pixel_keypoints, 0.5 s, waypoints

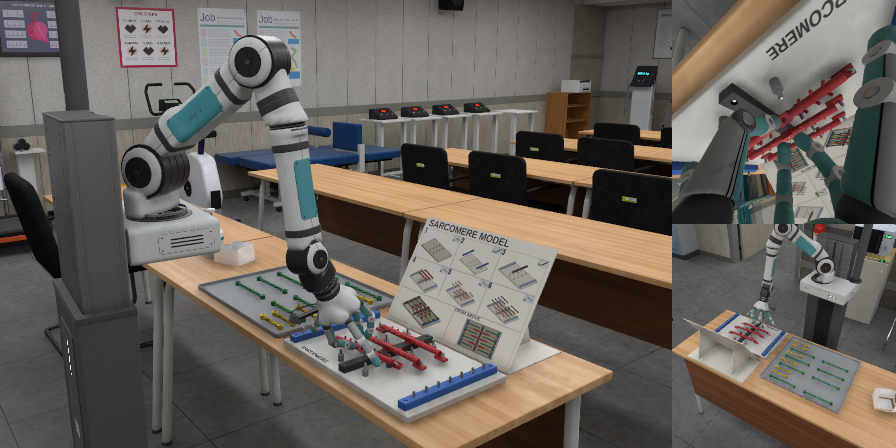R 48 257 1483, 43 74 51, 67 -64 37, 26, tips 0 -21 146, 113 -36 129, 12 17 147, -12 17 147, -113 -36 129. Base. Camera 1404, -1 -97 -24

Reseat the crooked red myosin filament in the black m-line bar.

R503631512521691514532673512t500500500i500500500m500500500r500501500l500500500 B500500500
